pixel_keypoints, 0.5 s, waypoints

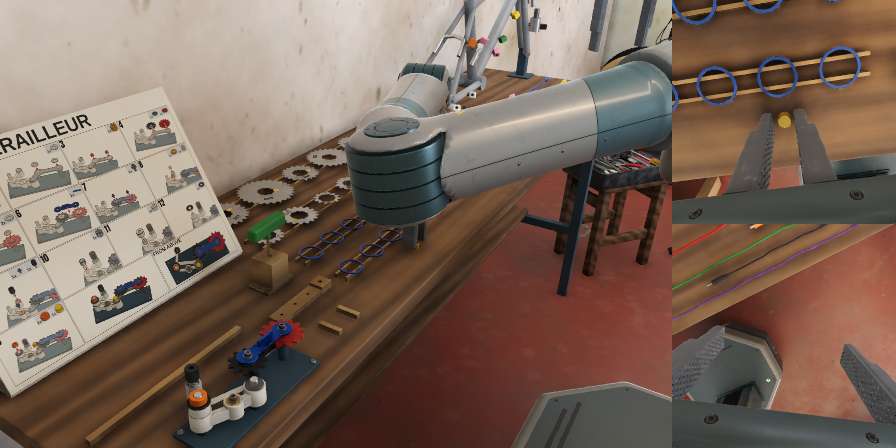R 663 -425 1497, 0 89 46, 93 -17 33, 128. L 134 21 1087, 0 89 46, 56 -38 74, 23. Base. Camera 1323, 0 -89 -46

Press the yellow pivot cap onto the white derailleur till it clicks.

R789151500754234500802226500 L581427503583516503571530503 B500500500
